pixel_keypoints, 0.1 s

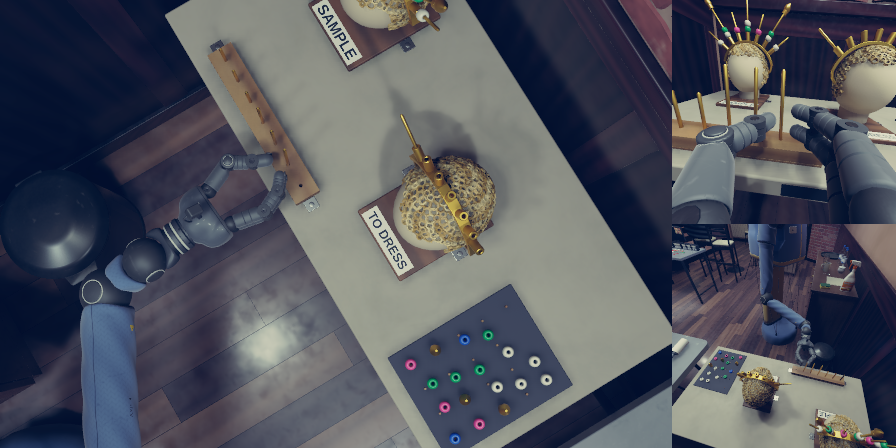R -116 -90 1469, 81 -58 5, 58 81 -11, 18, tips 0 -22 177, 15 19 178, -15 19 179. Base. Camera 1520, -1 -9 -100

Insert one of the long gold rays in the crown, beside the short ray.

R386470503437400503447422504t500501500i500500500m500500500
